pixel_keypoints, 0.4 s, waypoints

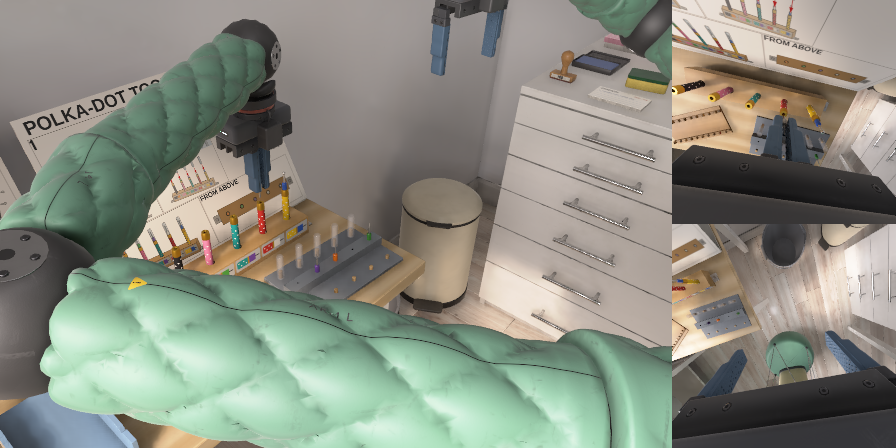R 197 -257 885, 0 81 59, 76 -38 53, 110. L -122 -67 915, -1 81 58, 68 -43 60, 7. Camera 620, 1 -81 -59

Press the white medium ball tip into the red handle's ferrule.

R638134500599265500652236500 L417341506428440504418448508
